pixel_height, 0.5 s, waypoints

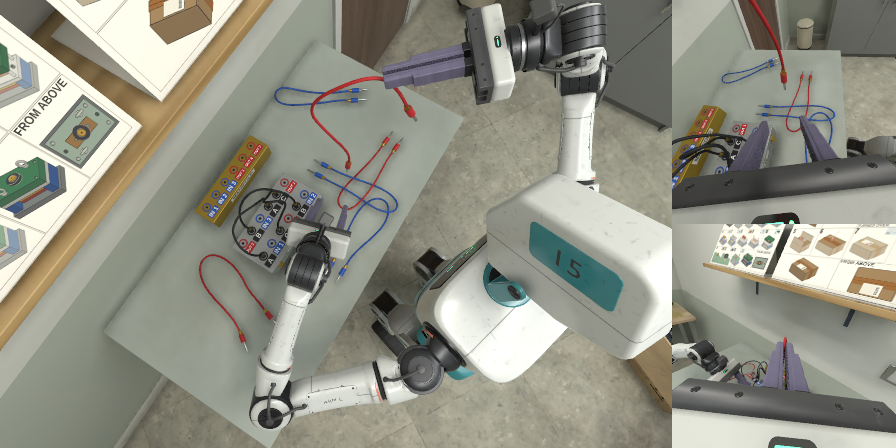R 85 496 351, -96 28 -6, -6 0 100, 4. L -15 858 239, 17 72 68, 97 1 -26, 56. Base. Camera 1085, 0 97 22, 100 0 0

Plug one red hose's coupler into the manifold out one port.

R396072589500500500496 L330198235494500507504 B500500500
